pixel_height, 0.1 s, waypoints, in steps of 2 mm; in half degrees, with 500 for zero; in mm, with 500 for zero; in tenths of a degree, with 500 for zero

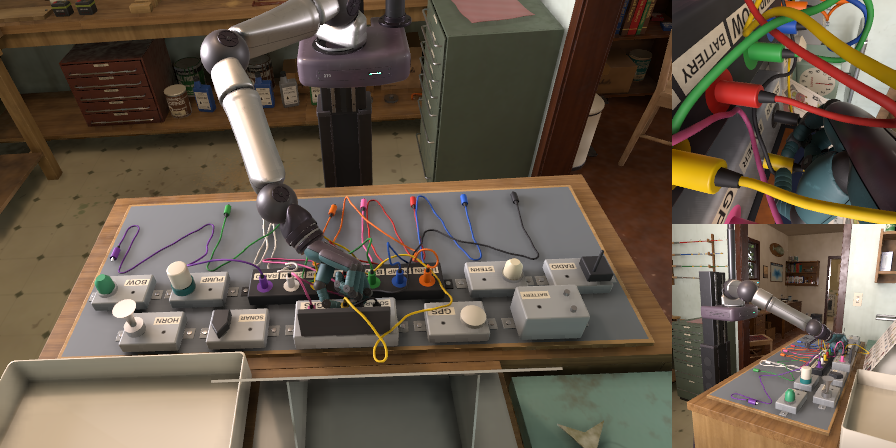R -30 733 551, 2 64 -77, 100 -4 -1, 2, tips 17 34 106, 18 58 108, 7 45 63, -10 43 55, -22 42 51. Base. Camera 1708, -4 68 73, 100 6 0

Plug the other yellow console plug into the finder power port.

R345311487501501500498t503519489i504481487m500500500r500501500l500500500 B500499500
